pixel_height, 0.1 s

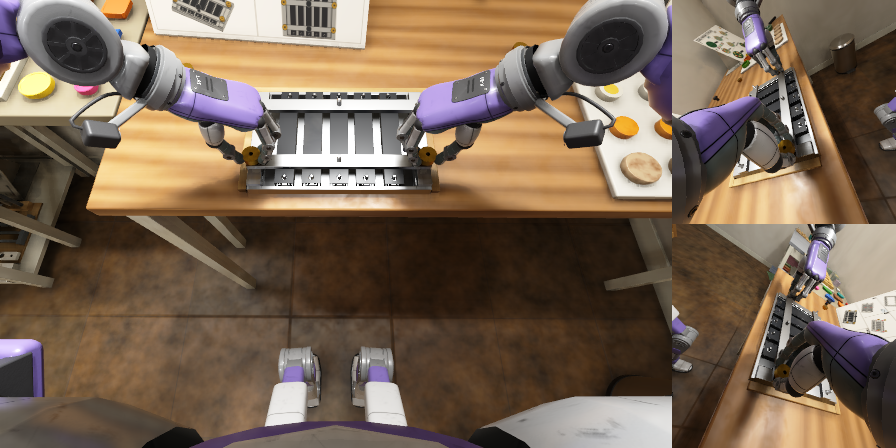R 137 385 258, 0 100 0, -98 0 21, 18, tips 14 30 124, 24 61 125, 6 65 125, -10 43 56. L -127 385 261, 0 100 0, -97 0 -23, 18, tips 16 -30 124, 24 -62 125, 6 -64 125, -10 -43 56. Base. Head 0 69. Camera 434, 0 93 36, 100 0 0

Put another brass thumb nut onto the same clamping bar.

R427155049500521500485t503515496i498492498m500493498r500500500 L250153049500520500485t501478492i498511496m500511496r500500500 B500500500
